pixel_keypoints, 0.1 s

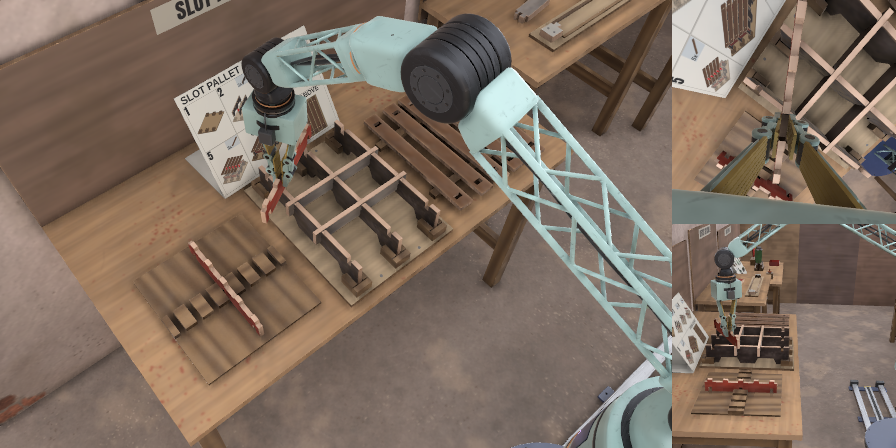R -131 -119 1525, 0 58 82, 94 27 -19, 11. Base. Camera 2171, 1 -56 -83

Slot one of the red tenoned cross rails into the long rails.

R447357515447404514453409515 B500500500
